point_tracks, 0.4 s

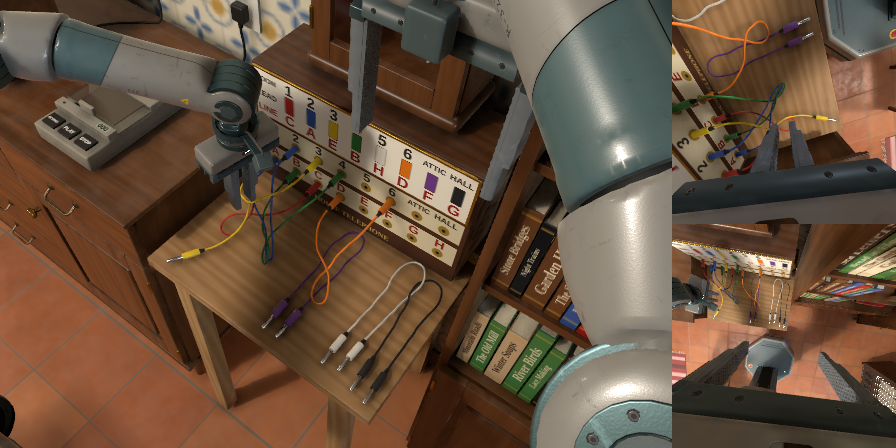R 81 -70 521, -3 61 79, 80 49 -35, 128. L -166 -48 1014, -9 53 85, -75 52 -41, 19. Base. Camera 917, 3 -61 -79
0: (448.1, 30.8, 0.427)
1: (358.0, 112.6, 0.547)
2: (497.0, 183.8, 0.495)
10: (237.8, 153.6, 0.912)
11: (232.3, 201.8, 1.006)
12: (250.5, 190.6, 1.022)
base: (0.000, 0.000, 0.000)

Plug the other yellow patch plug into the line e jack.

0: (448.1, 30.9, 0.427)
1: (358.0, 112.7, 0.547)
2: (497.0, 183.9, 0.495)
10: (223.4, 164.1, 0.928)
11: (205.7, 208.2, 1.015)
12: (227.8, 213.0, 1.021)
